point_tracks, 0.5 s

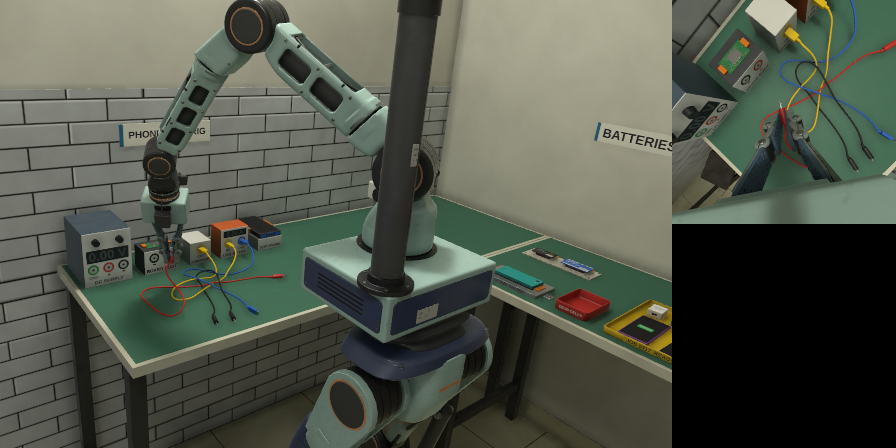R -393 73 1328, -11 75 65, 99 5 11, 9. Base. Camera 657, 8 -94 -34
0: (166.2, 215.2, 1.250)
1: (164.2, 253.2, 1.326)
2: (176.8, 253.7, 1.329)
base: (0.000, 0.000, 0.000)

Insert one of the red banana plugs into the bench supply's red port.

0: (138.5, 210.2, 1.230)
1: (132.9, 250.1, 1.298)
2: (141.9, 249.2, 1.307)
